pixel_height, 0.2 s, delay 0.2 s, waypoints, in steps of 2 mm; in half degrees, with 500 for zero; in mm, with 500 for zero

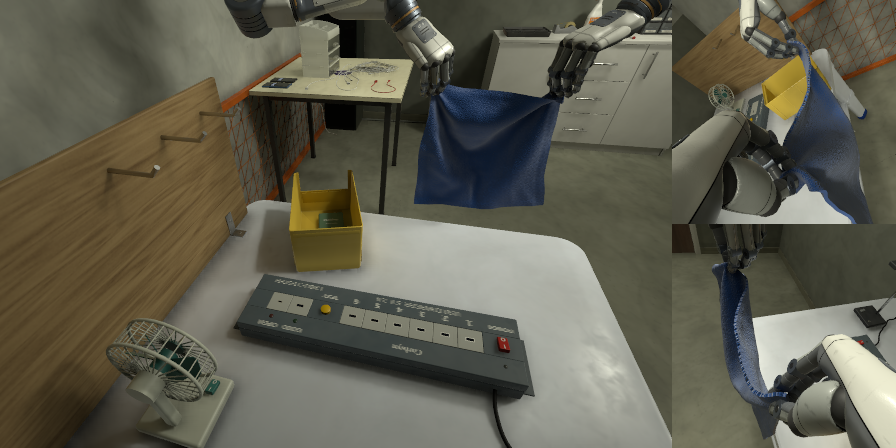R 210 212 739, 25 92 30, 58 11 -81, 0, tips 15 41 124, 23 53 126, 4 52 126, -13 47 122, -27 49 110. L 447 209 681, -9 100 -1, 99 9 13, 0, tips 17 -43 123, 21 -59 125, 4 -56 125, -13 -52 122, -27 -55 110. Camera 1259, -2 62 78, 100 3 0

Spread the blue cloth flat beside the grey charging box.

R432105501499500500500t502520492i498489495m500494497r500501500 L553110502t501487495i500512496m500504498r500500500l500499500
